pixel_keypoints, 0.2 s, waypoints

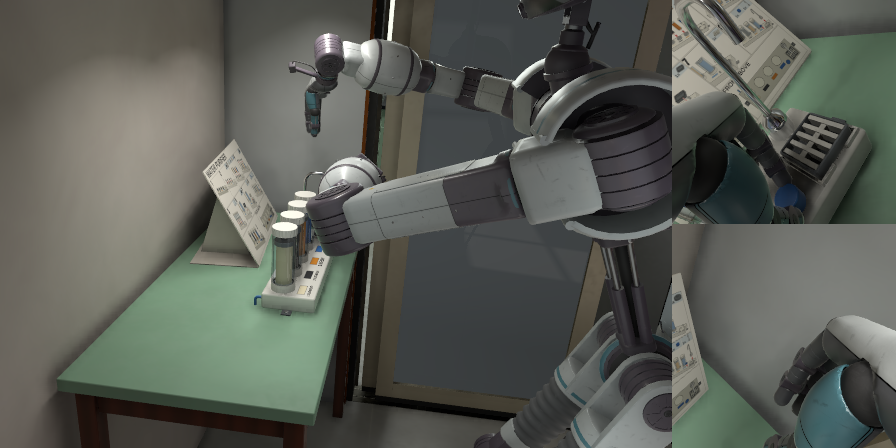R -68 -287 1692, -6 94 35, -14 -35 93, 32, tips 21 32 153, 30 84 155, 5 84 154. L -28 35 1640, -9 93 37, 78 29 -55, 10, tips 22 -37 153, 24 -78 155, 9 -56 79. Base. Camera 663, 6 -94 -34

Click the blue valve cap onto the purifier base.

R478296500477360498475354503t500499500i500500499m500500500 L493457500493518501487514498t503479494i503521493m500500500 B500500500
